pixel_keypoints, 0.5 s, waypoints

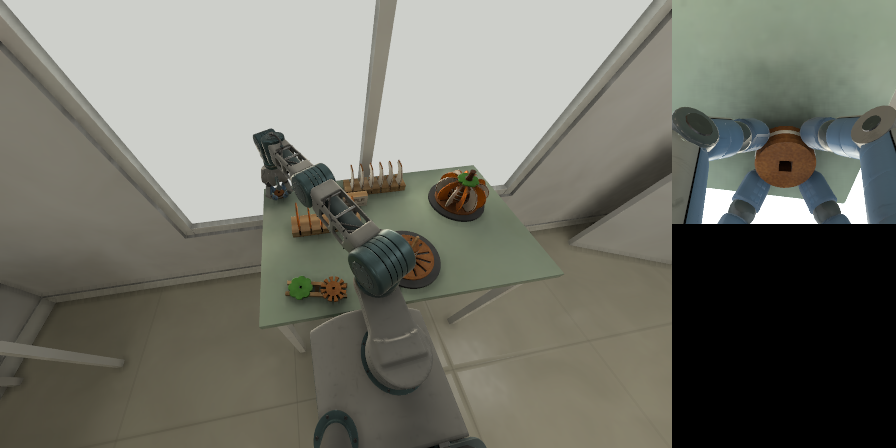R -247 -139 974, -6 53 85, -90 -39 18, 39, tips 0 -28 158, 30 0 158, 0 30 158, -28 0 158. Base. Camera 724, 0 -60 -80

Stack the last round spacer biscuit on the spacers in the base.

R452410401460447413451441412t500511496i485500494m500483494r516500493 B500500500
